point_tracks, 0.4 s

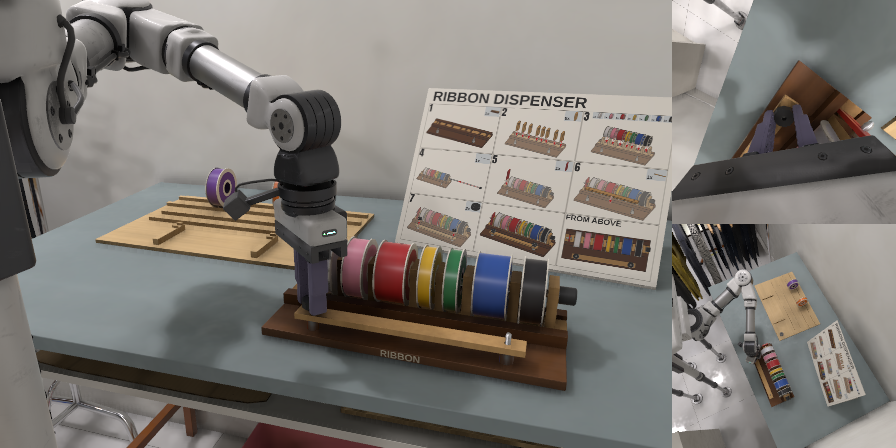R -31 94 716, 2 94 34, -46 -29 84, 26. Base. Camera 383, -2 -94 -33
0: (307.1, 207.1, 0.676)
1: (318.6, 304.8, 0.697)
2: (303.3, 290.3, 0.735)
base: (0.000, 0.000, 0.000)

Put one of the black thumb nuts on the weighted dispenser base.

0: (308.0, 207.2, 0.676)
1: (308.0, 309.1, 0.687)
2: (314.5, 286.9, 0.745)
